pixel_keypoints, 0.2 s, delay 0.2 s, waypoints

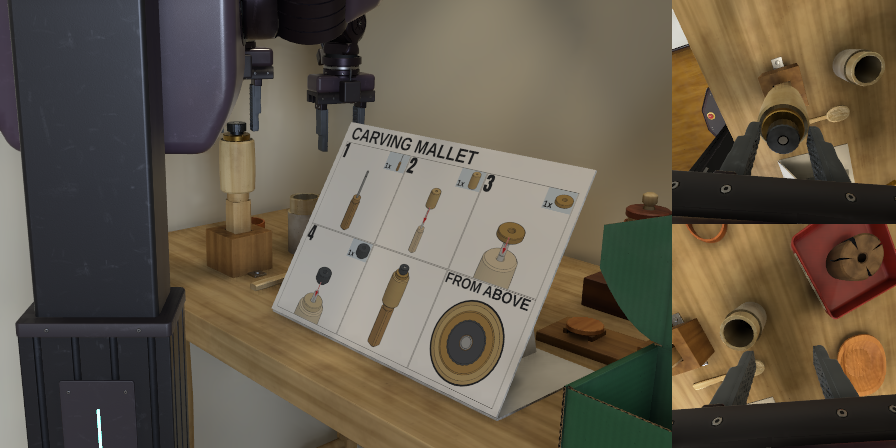R 7 -143 1517, -2 96 28, 90 -11 43, 56. L -160 -161 1381, -1 96 27, 95 -7 31, 46. Base. Camera 470, 1 -96 -27

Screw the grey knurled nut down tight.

R504276500484380500522376500 L398208494421321494377323493 B500500500
